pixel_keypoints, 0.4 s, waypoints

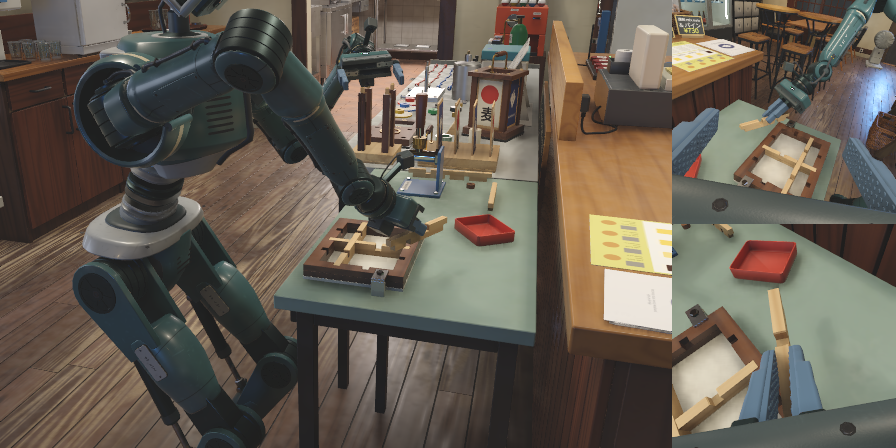R 147 6 1213, 58 36 73, 69 25 -68, 11. L 81 -309 1425, 13 55 -82, -99 11 -7, 110. Base. Camera 552, 0 -93 -37

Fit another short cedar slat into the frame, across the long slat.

R505452546552495512556501514 L527257500 B500500500
